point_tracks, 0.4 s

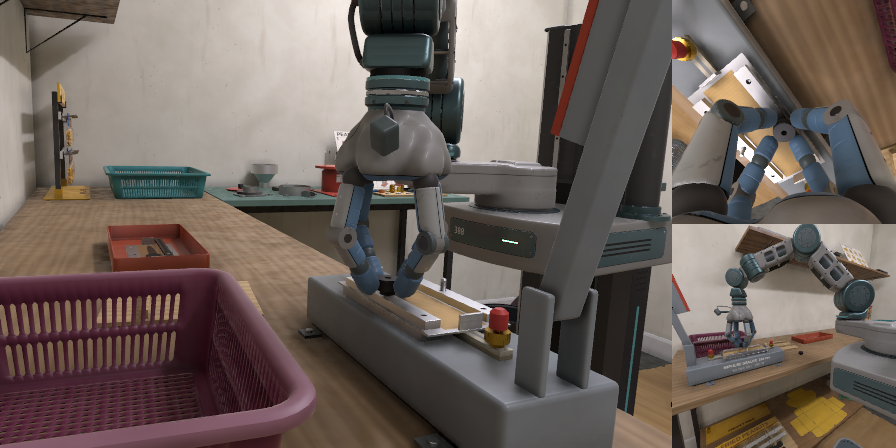R 52 50 550, -3 99 15, -56 -14 82, 27, tips 0 -24 157, 23 0 157, 0 23 157, -24 0 157. Camera 230, 3 -99 -15
0: (393.3, 150.7, 0.532)
1: (403.2, 278.8, 0.531)
2: (372.5, 268.4, 0.569)
3: (0.000, -0.024, 0.157)
4: (0.023, 0.000, 0.157)
5: (0.000, 0.023, 0.157)
6: (-0.024, 0.000, 0.157)

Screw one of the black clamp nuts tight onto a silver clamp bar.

0: (393.8, 151.1, 0.532)
1: (413.6, 275.3, 0.547)
2: (361.9, 272.3, 0.552)
3: (0.000, -0.025, 0.157)
4: (0.025, 0.000, 0.157)
5: (0.000, 0.025, 0.157)
6: (-0.025, 0.000, 0.157)
